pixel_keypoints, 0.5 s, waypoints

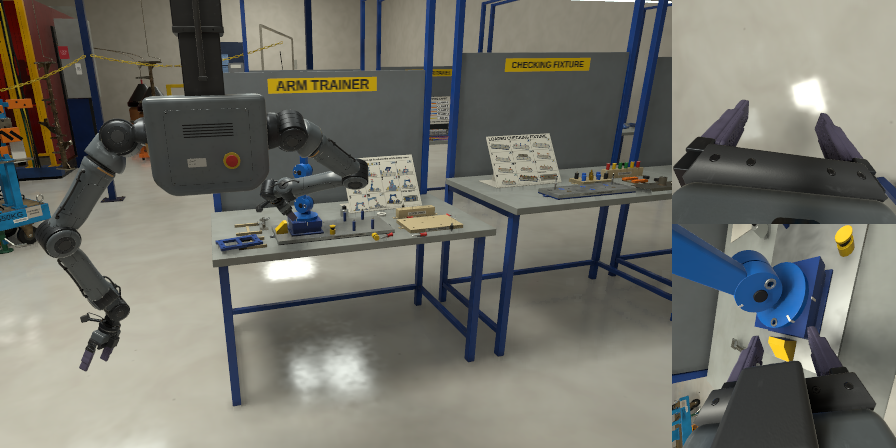R -204 -52 1994, 28 40 87, 55 68 -49, 65. L -844 481 1596, -41 91 9, 17 -3 99, 94. Base. Camera 1456, -2 -95 -31

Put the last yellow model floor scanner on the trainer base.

R468462509478490493481502475 L271658500270695500247711500
